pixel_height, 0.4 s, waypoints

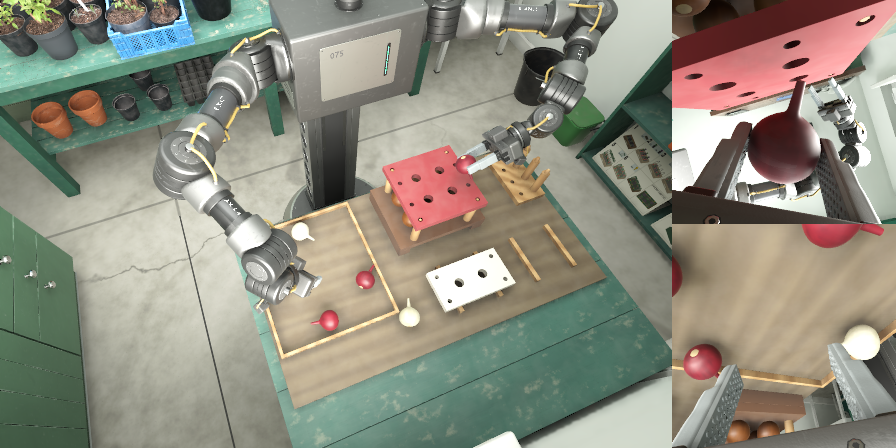R -81 935 372, 25 86 44, -86 0 51, 68. L 339 841 636, -86 38 -34, 14 -47 -87, 50. Base. Camera 1068, 0 88 48, 100 0 0

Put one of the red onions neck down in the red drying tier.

R303272133 L462169231524490539494 B500500500
